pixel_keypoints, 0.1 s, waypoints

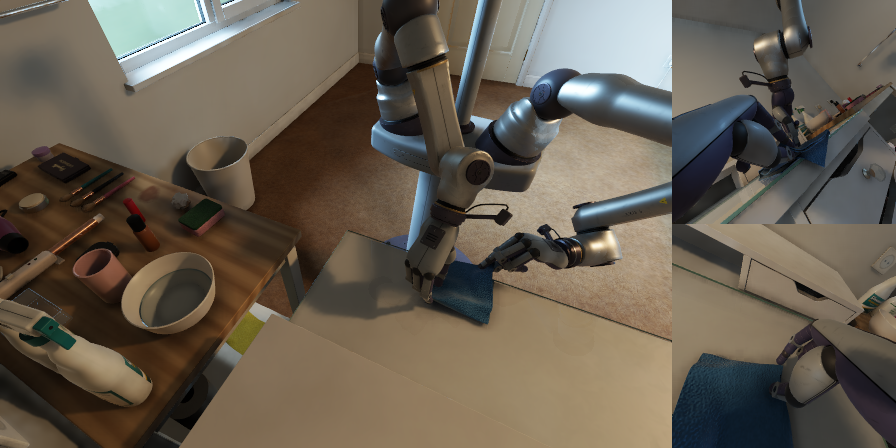R 197 132 676, 15 73 66, -70 55 -45, 10, tips 17 28 137, 25 74 138, 6 34 91, -11 30 87. L 326 93 709, -82 51 27, 54 51 68, 0, tips 16 -43 138, 23 -55 138, 5 -37 96, -11 -28 70. Camera 1358, -5 -69 -73

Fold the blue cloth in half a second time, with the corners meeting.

R596526490598579493589596489t500497501i500503501m500503507r500500501 L704522501t504465484i497530483m500502495r500500501
